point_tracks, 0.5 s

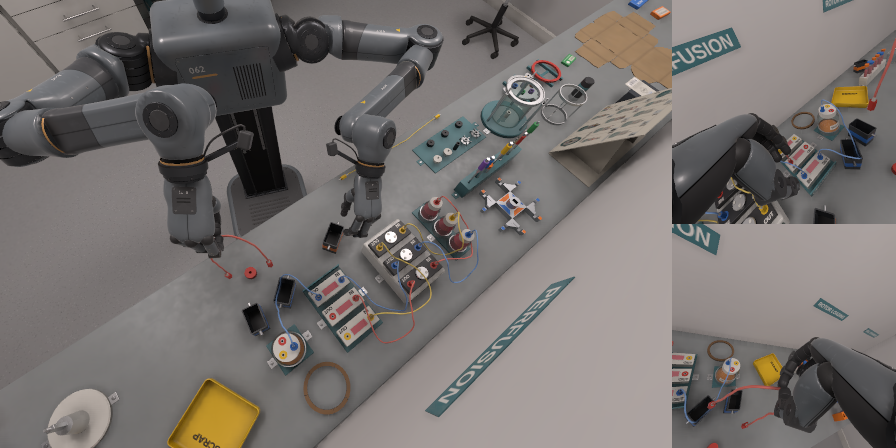R -212 27 565, -6 40 91, 0 91 -41, 0, tips 18 37 108, 24 50 110, 6 44 65, -13 42 58. L 29 -6 782, -35 44 83, -27 -89 36, 32, tips 17 -22 123, 26 -71 124, 6 -71 124, -13 -40 67. Base. Camera 1780, 6 -40 -92
0: (191.3, 208.2, 0.456)
1: (216.1, 233.3, 0.569)
2: (214.5, 243.8, 0.561)
3: (0.018, 0.037, 0.108)
4: (0.024, 0.050, 0.110)
5: (0.006, 0.044, 0.065)
6: (-0.013, 0.042, 0.058)
10: (368.2, 195.2, 0.683)
11: (343.8, 211.0, 0.791)
12: (349.9, 230.0, 0.772)
13: (0.017, -0.022, 0.123)
14: (0.026, -0.071, 0.124)
15: (0.006, -0.071, 0.124)
16: (-0.013, -0.040, 0.067)
base: (0.000, 0.000, 0.000)

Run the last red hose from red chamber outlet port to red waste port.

0: (191.4, 207.6, 0.456)
1: (216.2, 232.8, 0.570)
2: (214.5, 243.3, 0.561)
3: (0.018, 0.042, 0.106)
4: (0.023, 0.044, 0.106)
10: (346.9, 201.9, 0.684)
11: (325.4, 216.8, 0.793)
12: (331.1, 235.9, 0.774)
13: (0.017, -0.021, 0.124)
14: (0.026, -0.072, 0.124)
